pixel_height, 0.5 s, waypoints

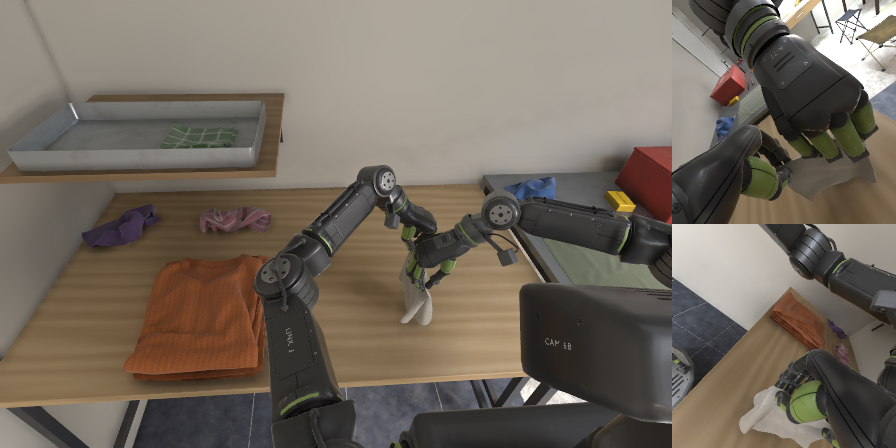R 209 607 515, -3 100 -1, -100 -3 -5, 0, tips 16 45 122, 22 60 125, 4 60 124, -12 55 122, -28 57 109. L 202 606 620, 3 100 0, -100 3 -5, 0, tips 16 -44 122, 21 -58 125, 4 -56 125, -13 -52 122, -28 -53 109. Base. Camera 777, 1 65 76, 100 -1 0

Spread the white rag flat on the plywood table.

R431267223t502521489i498484494m500493497r500500500l500500500 L419233224500500500501t502478489i499517493m500506497r500499500l500500500 B500500500
